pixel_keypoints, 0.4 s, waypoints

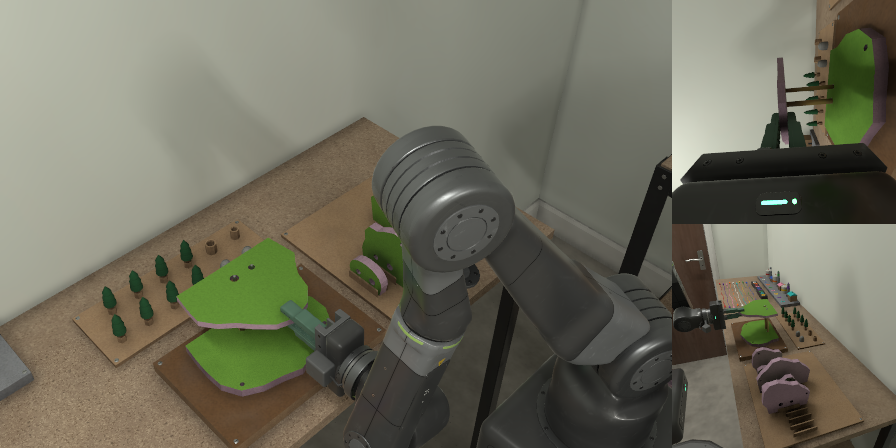R -62 126 1093, -70 -48 53, 1 73 68, 10. Base. Camera 972, -1 -73 -68

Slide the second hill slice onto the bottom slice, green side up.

R515744536456662535457679532 B500500500
